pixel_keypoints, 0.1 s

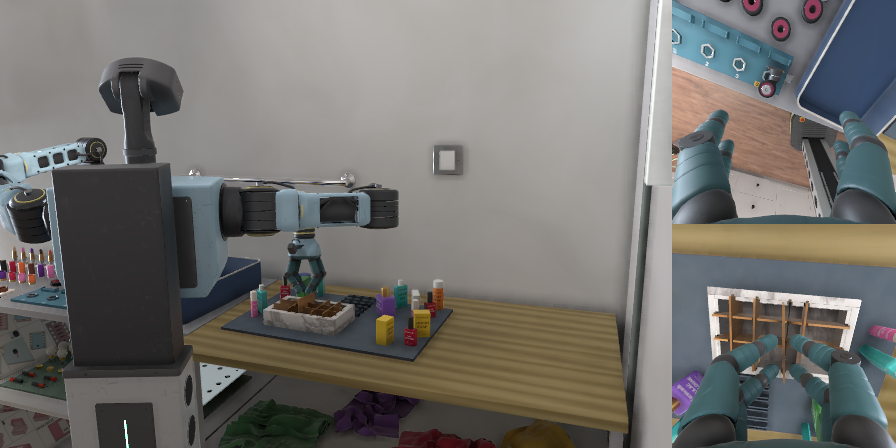R -81 171 1631, 3 100 4, -94 1 35, 11, tips 19 -14 131, 19 14 131, -19 14 131, -19 -14 131. L -676 9 1728, 2 98 20, 100 -2 -1, 112, tips 19 66 131, 19 -66 131, -19 -66 131, -19 66 131. Base. Camera 599, -2 -98 -20

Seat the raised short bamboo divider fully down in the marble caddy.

R468530501474597502466596500t500500500i500500500m500500500r500500500 L259441500286503500240504500 B500500500
